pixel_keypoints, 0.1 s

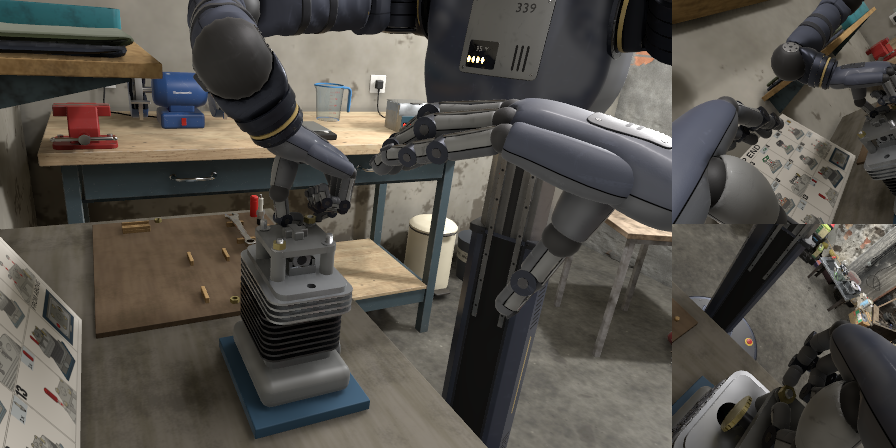R -33 4 620, -6 93 37, 81 -17 56, 6, tips 18 32 106, 18 63 108, 6 43 72, -10 40 64, -21 39 58. L 82 2 343, -57 53 63, 55 81 -18, 96, tips 15 12 123, 21 -106 124, 4 -107 125, -13 -107 121, -28 -103 103. Base. Camera 1286, 7 -93 -36

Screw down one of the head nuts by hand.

R477356500465506501478499502t500504498i500496498m500500499r500501500l501500500 L782320501t500499501i500500500m500501500l500498500 B500500500
